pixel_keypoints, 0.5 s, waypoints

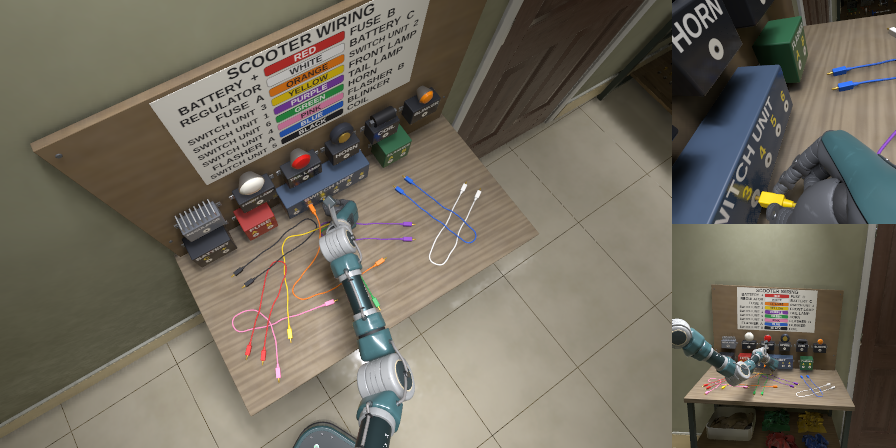R -18 -55 1161, -54 -26 80, 82 -40 42, 0, tips 16 36 124, 17 56 126, 7 46 62, -10 43 56, -22 42 51. Base. Camera 1127, 0 -34 -94

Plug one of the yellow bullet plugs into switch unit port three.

R512484498489469501493467498t504526489i504473487m500500500r500500500l501499501 B500500500
